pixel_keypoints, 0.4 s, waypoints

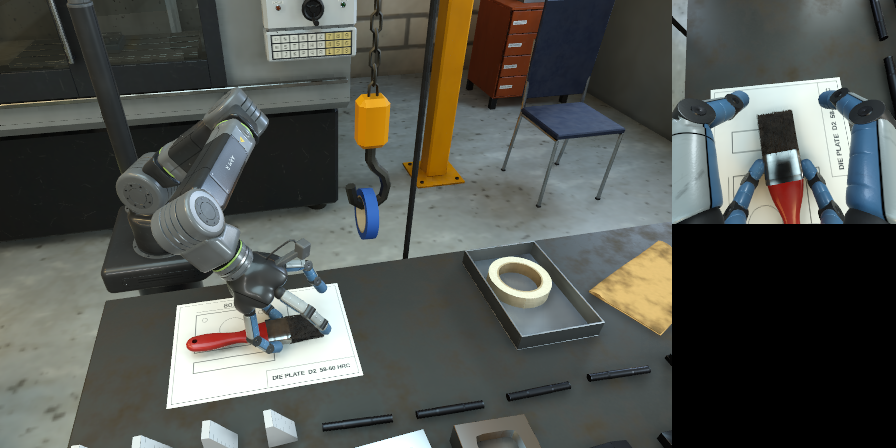R -60 155 774, 56 63 53, -52 77 -37, 101, tips 0 -62 146, 62 0 147, -13 55 144, -58 12 145. Camera 1608, 0 -80 -60

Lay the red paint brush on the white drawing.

R417573496482594493447678499t500500500i500500499m498493501r502515499
